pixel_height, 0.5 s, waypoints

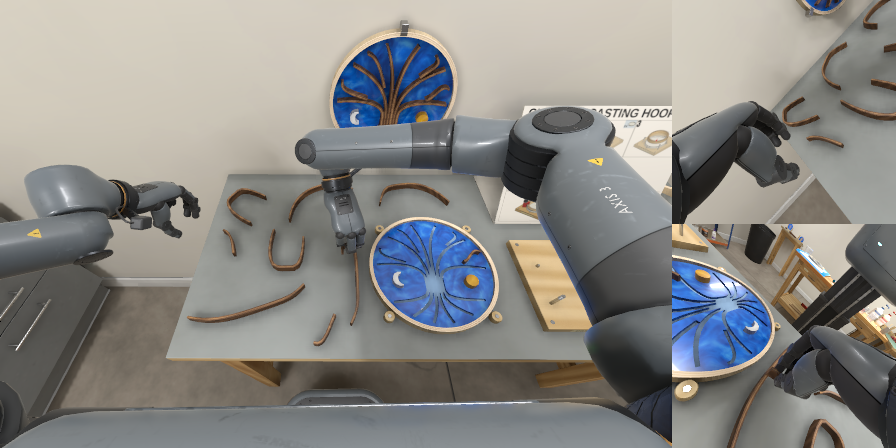R 37 535 341, 3 100 -3, 23 -4 -97, 0, tips 16 39 123, 24 56 125, 6 55 124, -13 42 57. L -334 474 353, 0 100 0, -24 0 -97, 38, tips 17 -20 124, 26 -74 125, 6 -74 125, -13 -40 67. Base. Camera 609, 0 81 59, 100 0 0

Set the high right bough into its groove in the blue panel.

R378237074503574501500t504528486i499484493m500487493r500499501 L182221135500500500499t500501500i500500500m500500500r500500500 B500500500
